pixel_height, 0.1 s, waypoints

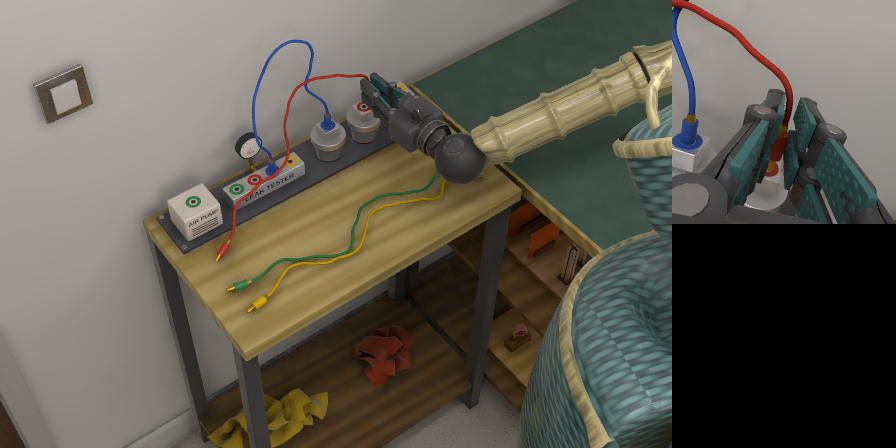R 41 1243 1375, -61 4 79, 79 -6 61, 12. Camera 1389, -2 76 65, 100 2 0

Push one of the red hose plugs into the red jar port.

R368088142500504505488
